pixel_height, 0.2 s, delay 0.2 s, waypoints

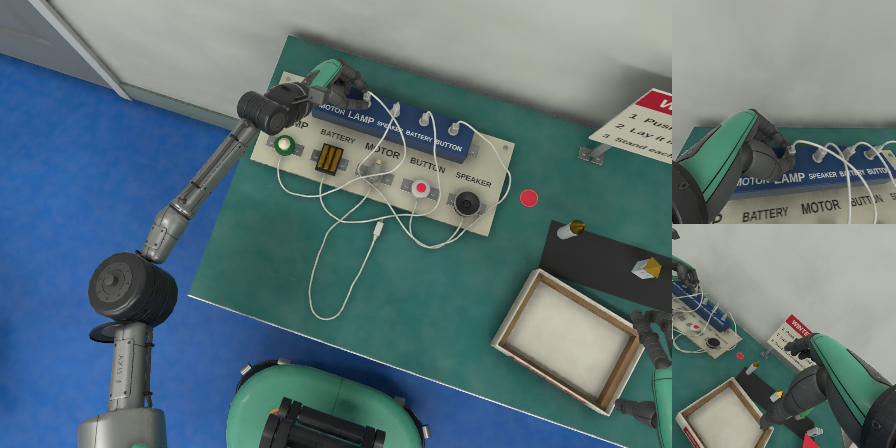R 366 700 -45, 5 94 34, 13 -34 93, 96, tips 15 -12 123, 21 106 124, 4 106 125, -13 107 122, -28 104 102. L 40 922 409, 71 70 -10, -15 0 -99, 1, tips 16 -35 124, 17 -58 126, 6 -45 63, -10 -43 56, -22 -42 51. Base. Camera 994, -1 98 19, 100 1 0

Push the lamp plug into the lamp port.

R632362295499501500500i500500500r500500500 L362097068501500501499t501489496i501511496r500500500l501501501 B500501500
